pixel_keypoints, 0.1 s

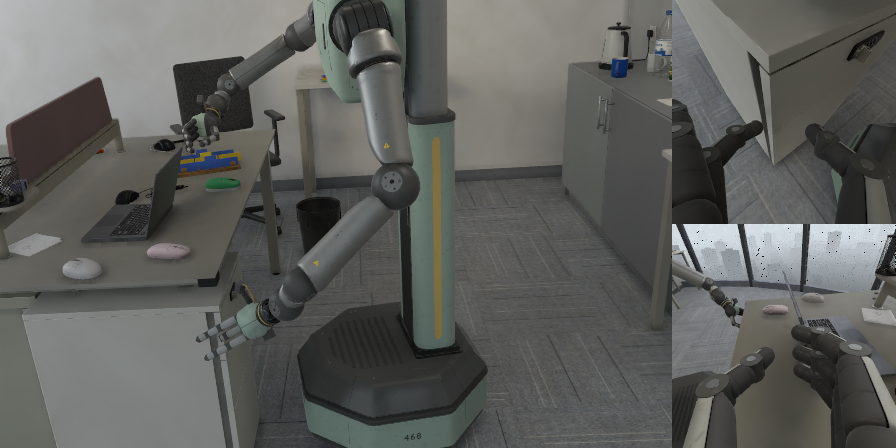R -414 -241 2074, -12 60 -79, -99 -3 13, 18, tips 0 -19 145, 23 17 146, 0 17 146, -23 17 146. L -241 256 1671, -58 36 73, 66 -32 68, 43, tips 0 31 145, 23 -98 134, 0 -30 146, -23 -103 129. Base. Camera 912, -6 -92 -38

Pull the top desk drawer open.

R371349500368378500354378500t500500500i500501500m500501500r500501500 L416635505403646506380664504t500500500i500496496m500500500r500501500 B500500500
